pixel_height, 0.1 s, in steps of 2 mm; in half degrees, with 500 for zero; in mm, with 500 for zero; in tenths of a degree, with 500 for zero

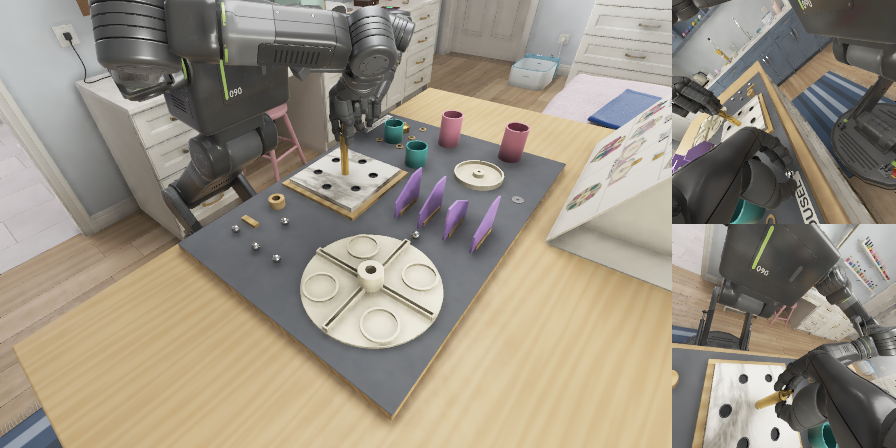R 0 340 653, 0 100 0, -26 0 97, 9, tips 10 34 124, 24 59 125, 6 58 126, -10 43 56, -22 42 51. L 56 424 877, 1 100 0, 65 0 76, 19, tips 15 -30 124, 24 -64 126, 6 -63 125, -10 -40 66, -21 -39 60. Base. Camera 1341, -3 66 75, 100 5 0

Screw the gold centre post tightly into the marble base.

R343136500500485500504t501499500i500502500m500503500r500500500l500500500 L364125456500500500492t500496500i500506500m500505500r500499500l500500501 B500500500
